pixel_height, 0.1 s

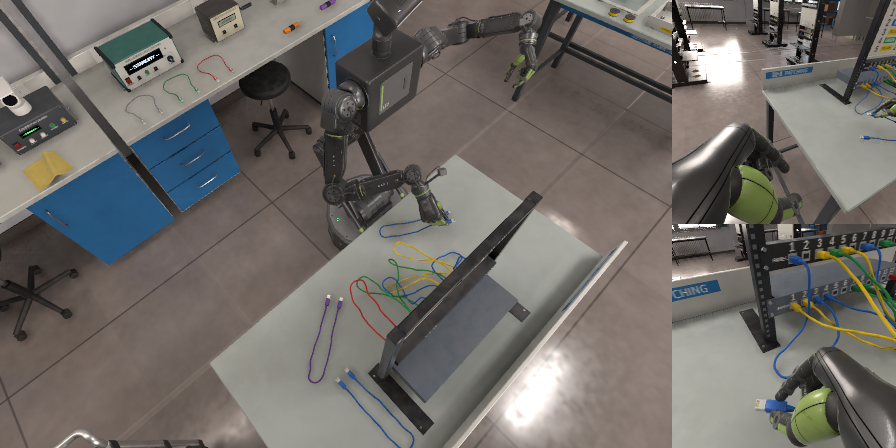R 340 1237 708, 63 78 -3, -4 0 -100, 1, tips 14 36 124, 17 59 125, 7 45 63, -10 43 56, -22 42 51. L 625 1038 1207, -54 77 -34, -54 -1 84, 14, tips 15 -26 124, 15 -67 126, 7 -44 74, -10 -40 66, -21 -39 60. Base. Camera 1322, -5 87 49, 100 6 0

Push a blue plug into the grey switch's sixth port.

R440221107500518500499t503516495i502483494m500500501r500499500l500500500 L511081284500500500499t500500500i500500500m500500500r500500500l500500500
